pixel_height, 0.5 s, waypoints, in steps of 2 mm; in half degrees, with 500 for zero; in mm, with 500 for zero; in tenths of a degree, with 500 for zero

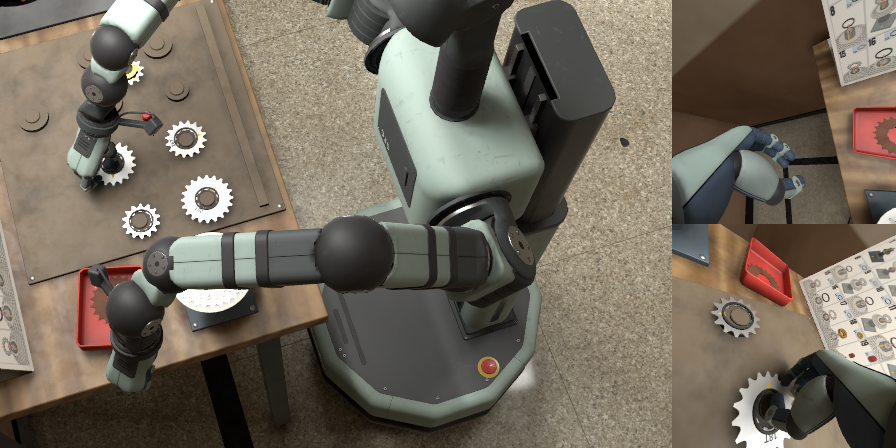R -362 1585 720, 9 99 12, -59 15 -79, 5, tips 14 27 91, 15 53 92, 5 36 62, -8 34 55. L -244 1409 359, 22 92 33, 48 -40 78, 20, tips 13 -23 104, 20 -55 105, 5 -56 105, -8 -34 55. Base. Camera 2453, 1 93 37, 100 -1 0

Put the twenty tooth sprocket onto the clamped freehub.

R102169440495500504518t499486500i499512500m500500500r500500500 L143357522t500500500i500500500m500500500r500500500 B500500500
